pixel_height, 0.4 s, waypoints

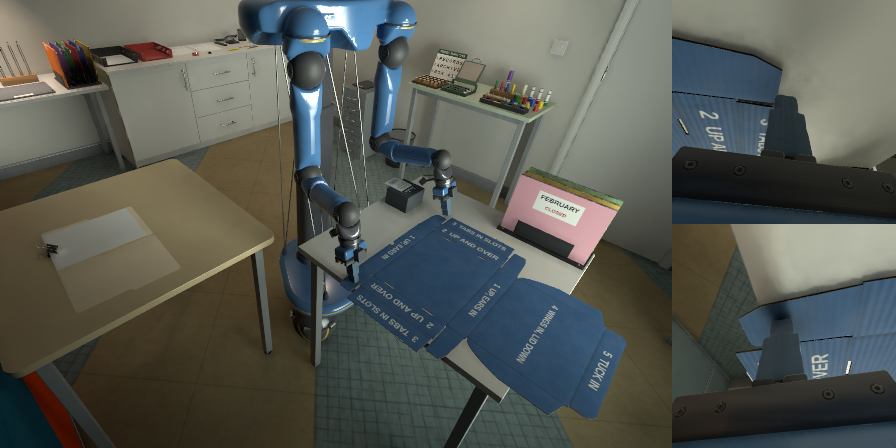R 94 839 825, 15 97 -21, 70 5 71, 0. L 484 829 1200, 26 95 -18, 70 -6 71, 0. Base. Camera 856, 3 60 80, 100 -5 0

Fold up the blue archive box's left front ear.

R352277014500500501500 L445214016501500499501 B500500500
